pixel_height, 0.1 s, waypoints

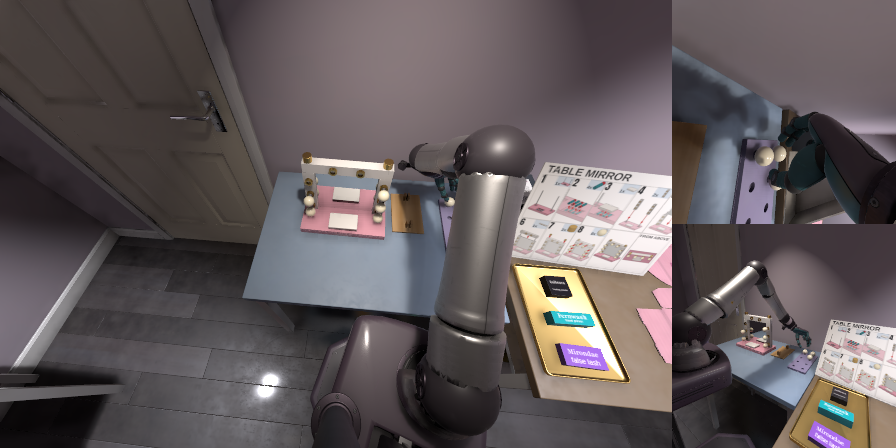R 402 669 547, 44 82 -37, 64 0 76, 44, tips 15 17 124, 24 76 126, 6 76 126, -10 40 66, -21 39 60. Base. Camera 745, 0 85 53, 100 0 0

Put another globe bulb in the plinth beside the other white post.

R449196056500500500499t501500500i500500500m500500500r500500500l500501499 B500500500
